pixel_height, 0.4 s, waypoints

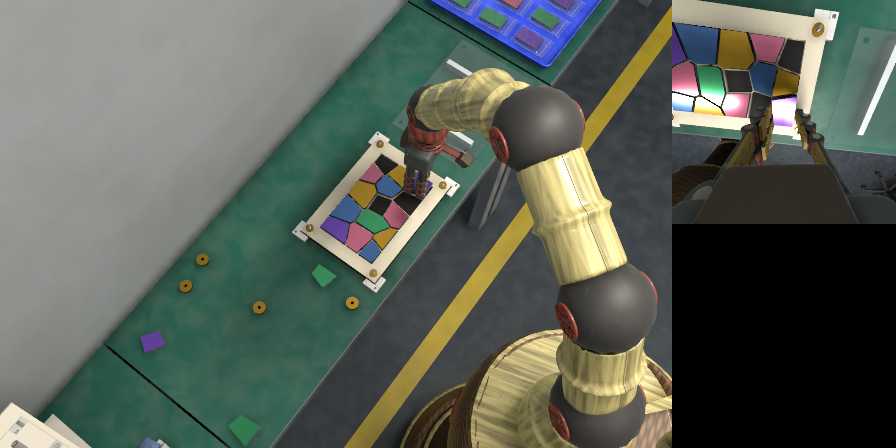R 128 1468 709, 0 100 -1, 47 1 88, 35. Base. Camera 1520, -3 92 39, 100 3 0

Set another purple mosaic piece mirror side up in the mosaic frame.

R420180048500500500496 B500500500
